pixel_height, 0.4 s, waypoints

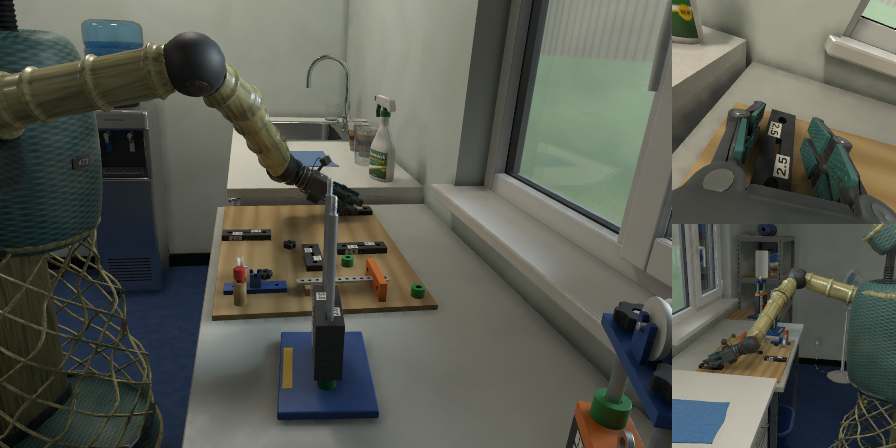R 67 447 1386, 88 45 14, 15 0 -99, 58. Base. Camera 494, 1 35 94, 100 -4 0

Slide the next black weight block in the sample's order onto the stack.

R352202043500500500470 B500500500
